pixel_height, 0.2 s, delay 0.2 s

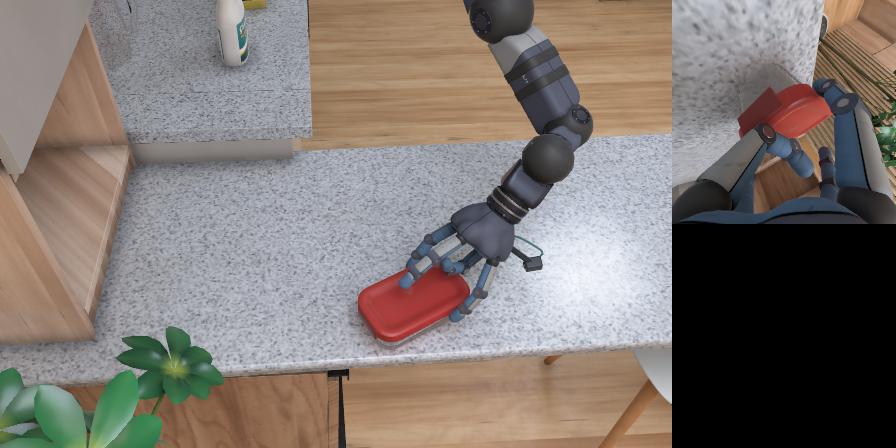R 159 780 562, -57 75 -34, -64 -67 -39, 42, tips 0 27 97, 55 0 154, 0 86 147, -55 0 154. Base. Camera 842, 0 75 66, 100 0 0

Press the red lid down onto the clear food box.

R435278078500496500501t500500503i483499499m500500500r518500499 B500500500
